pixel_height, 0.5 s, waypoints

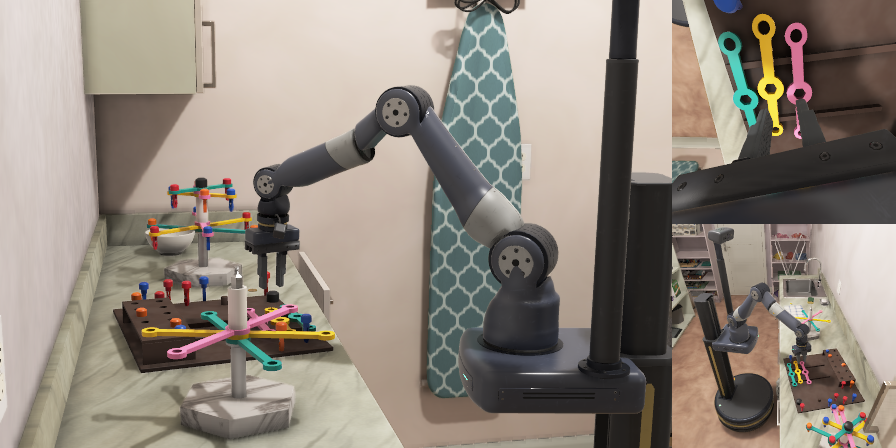R -140 514 1969, -4 100 4, -86 -1 -51, 30. Base. Camera 633, 0 19 98, 100 0 0

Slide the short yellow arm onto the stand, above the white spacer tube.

R273296068494526497500 B500500500
